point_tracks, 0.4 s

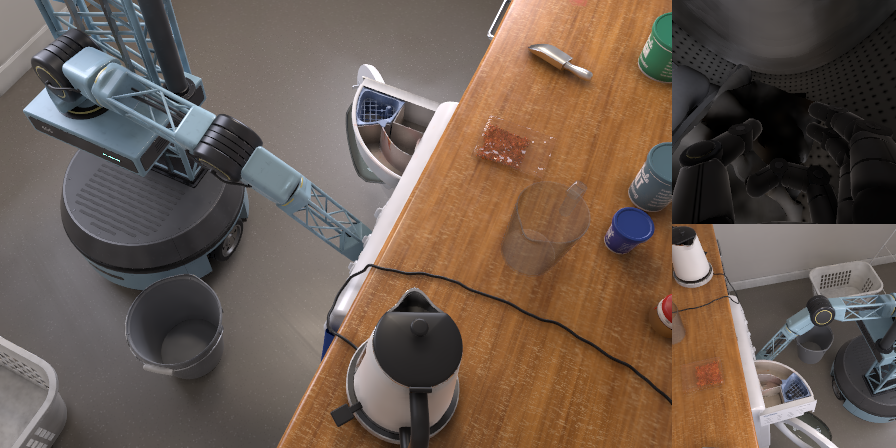R 267 288 1550, 61 75 24, -38 54 -75, 60, tips 0 -43 176, 30 41 178, 0 41 178, -30 -25 119. Camera 1884, 1 -51 -86
0: (409.6, 299.3, 1.521)
1: (439.7, 322.1, 1.580)
2: (432.2, 342.8, 1.520)
3: (0.000, -0.043, 0.176)
4: (0.030, 0.041, 0.178)
5: (0.000, 0.041, 0.178)
6: (-0.030, -0.025, 0.119)

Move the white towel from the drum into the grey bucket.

0: (410.3, 301.3, 1.527)
1: (439.1, 323.6, 1.589)
2: (431.8, 344.6, 1.530)
3: (0.000, -0.042, 0.176)
4: (0.030, 0.041, 0.179)
5: (0.000, 0.041, 0.179)
